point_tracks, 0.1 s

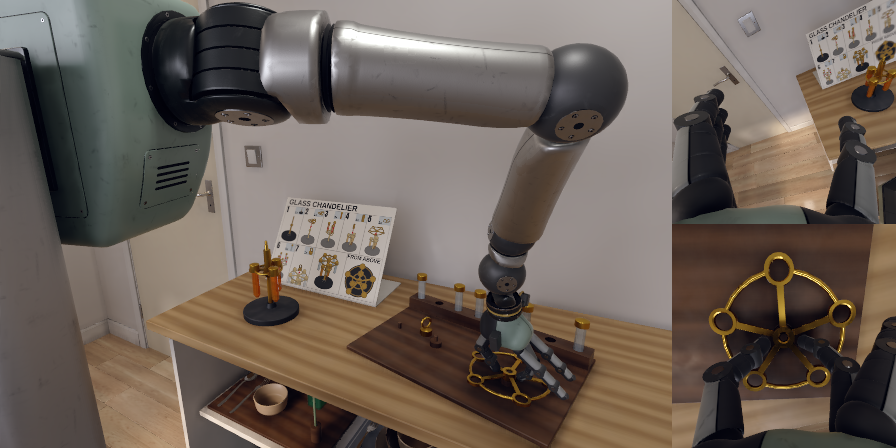R 342 288 791, 23 88 42, 74 12 -66, 31, tips 0 -25 145, 23 103 129, 0 24 147, -23 103 129. L -607 -123 1003, 50 15 85, 67 56 -49, 126, tips 0 76 145, 23 -74 147, 0 -74 147, -23 -74 147. Base. Camera 1345, -3 -96 -26
0: (504.0, 321.5, 0.741)
1: (494.2, 363.6, 0.808)
2: (520.6, 372.9, 0.775)
3: (0.000, -0.025, 0.145)
4: (0.023, 0.103, 0.129)
5: (0.000, 0.024, 0.147)
6: (-0.023, 0.103, 0.129)
10: (39.9, 160.8, 0.901)
11: (105.0, 189.2, 0.968)
12: (83.4, 160.0, 1.039)
13: (0.000, 0.076, 0.145)
14: (0.023, -0.074, 0.147)
15: (0.000, -0.074, 0.147)
16: (-0.023, -0.074, 0.147)
base: (0.000, 0.000, 0.000)

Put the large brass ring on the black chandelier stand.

0: (503.9, 324.8, 0.741)
1: (496.3, 367.3, 0.806)
2: (518.2, 375.1, 0.778)
3: (0.000, -0.020, 0.145)
5: (0.000, 0.019, 0.147)
10: (39.6, 160.8, 0.900)
11: (104.8, 189.2, 0.967)
12: (83.1, 160.0, 1.038)
